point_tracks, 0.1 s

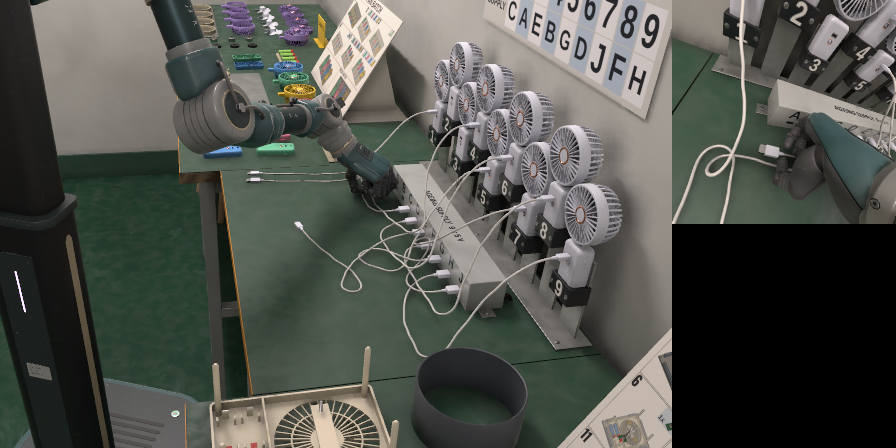R 76 -60 1435, 2 76 64, 98 11 -16, 6, tips 17 32 107, 18 63 108, 6 43 74, -10 40 66, -21 39 60. Base. Camera 1470, 4 -86 -51
0: (371.3, 148.0, 1.358)
1: (364.5, 194.4, 1.437)
2: (376.5, 195.7, 1.433)
3: (0.017, 0.032, 0.107)
4: (0.018, 0.063, 0.108)
5: (0.006, 0.043, 0.074)
6: (-0.010, 0.040, 0.066)
7: (-0.021, 0.039, 0.060)
base: (0.000, 0.000, 0.000)

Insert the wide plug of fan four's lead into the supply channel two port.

0: (372.0, 148.7, 1.360)
1: (364.5, 194.8, 1.440)
2: (376.6, 196.5, 1.435)
